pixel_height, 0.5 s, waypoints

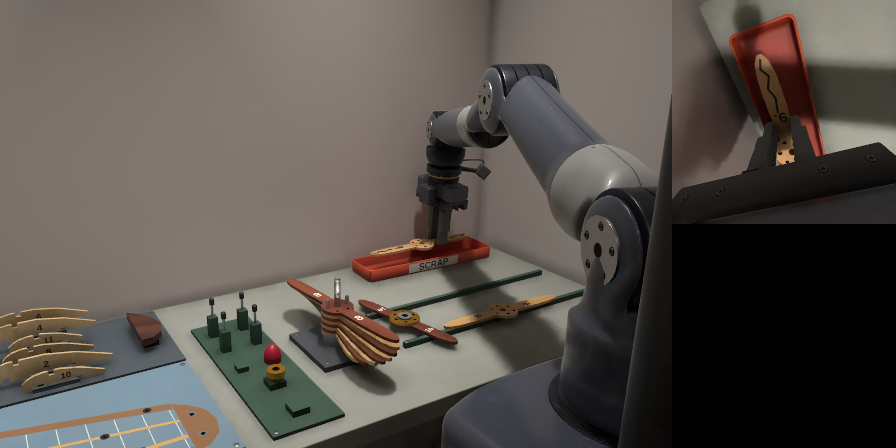R 208 423 1245, -3 100 6, 47 7 -88, 19. Base. Camera 476, 0 30 95, 100 0 0

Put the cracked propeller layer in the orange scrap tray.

R437250023500500500494 B500500500
